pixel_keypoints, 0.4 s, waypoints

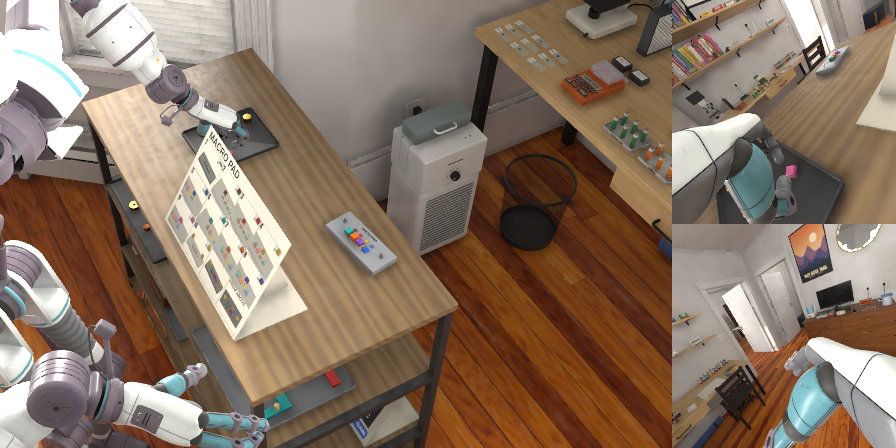R -167 269 1340, 59 -2 81, 69 53 -49, 119, tips 21 -14 152, 30 130 154, 6 130 155. L -297 -210 2399, 11 65 76, -99 9 6, 11, tips 24 -36 133, 26 -80 135, 9 -54 93. Base. Camera 1702, 2 -66 -75

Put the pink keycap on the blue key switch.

R332784500t500500500 L382333499382382500396383499t500500500i499500501m500500500 B500500500
